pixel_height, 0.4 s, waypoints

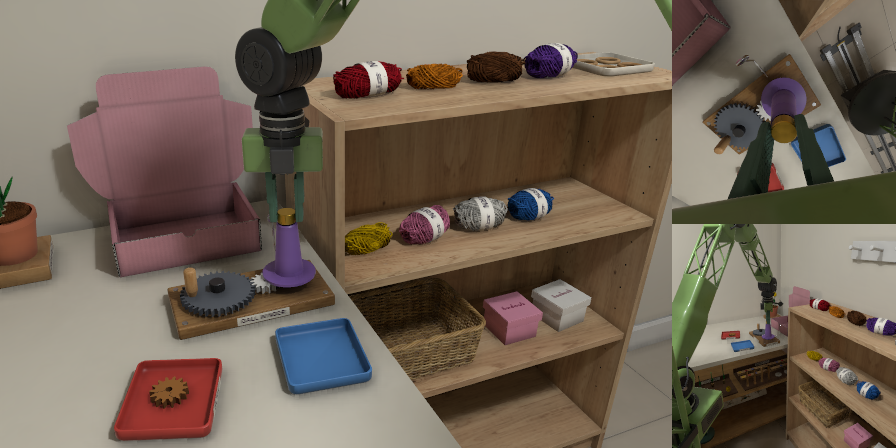R -77 400 812, 0 100 0, 100 0 2, 27. Base. Camera 531, 0 45 89, 100 1 0

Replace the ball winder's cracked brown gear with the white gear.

R286219132500575500473 B500500500
